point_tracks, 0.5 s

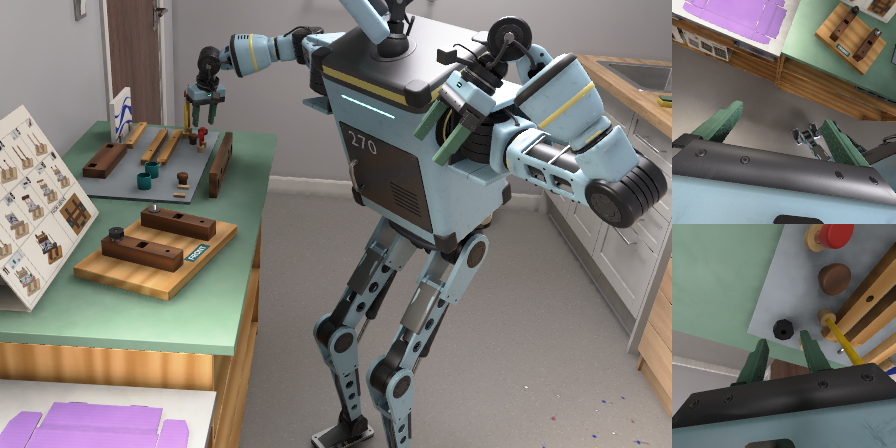R -424 -328 2146, -21 79 58, -77 23 -60, 45. L 161 -135 1141, -57 77 30, -16 -46 87, 110. Base. Camera 765, 8 -89 -45
0: (206.0, 86.4, 2.076)
1: (211.1, 118.9, 2.165)
2: (193.2, 121.8, 2.127)
10: (474.3, 84.8, 1.105)
11: (419.6, 130.4, 1.198)
12: (441.2, 157.5, 1.084)
base: (0.000, 0.000, 0.000)

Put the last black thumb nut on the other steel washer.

0: (206.3, 93.9, 2.086)
1: (211.1, 126.0, 2.175)
2: (193.3, 128.8, 2.136)
